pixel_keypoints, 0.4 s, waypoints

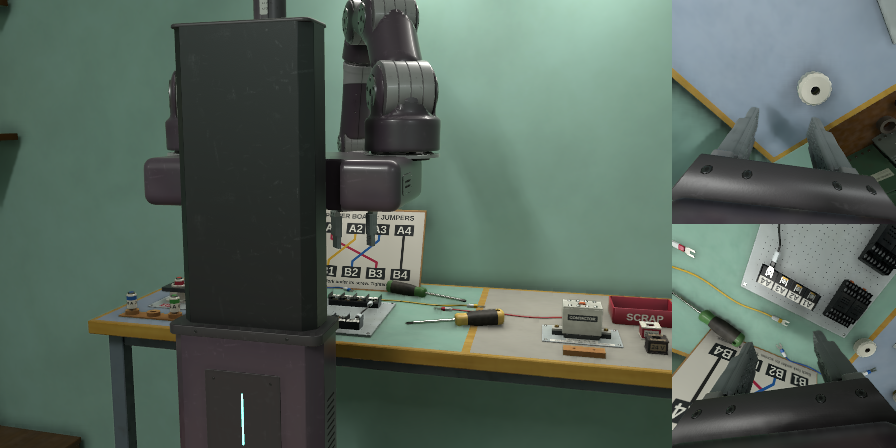R 41 40 1572, 0 99 15, -94 6 -35, 72. L -325 89 1806, 1 99 16, -91 7 -40, 63. Base. Camera 416, -1 -99 -15

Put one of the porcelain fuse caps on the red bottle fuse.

R517447500 L365486469351558469383553469 B500500500
